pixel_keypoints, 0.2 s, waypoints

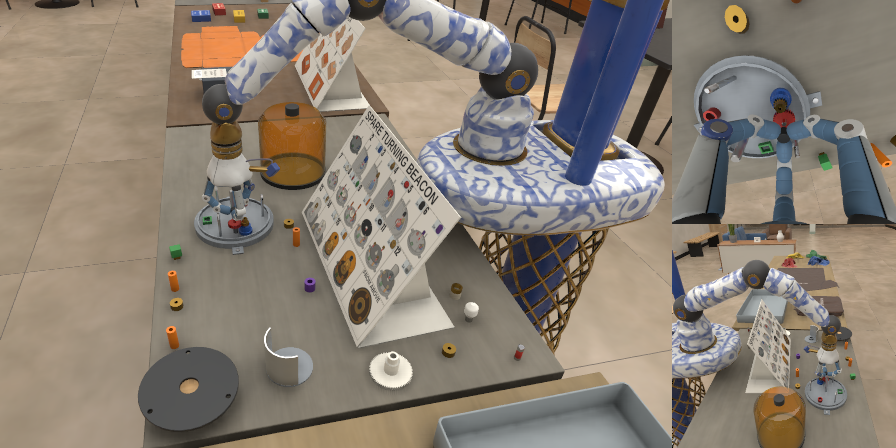R -221 -23 1108, -3 80 60, -54 49 -69, 9, tips 0 -13 132, 11 6 132, -11 7 132. Base. Camera 722, 4 -80 -60

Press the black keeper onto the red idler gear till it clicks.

R393413501401481498395488503t500503499i496497498m504498497 B500500500
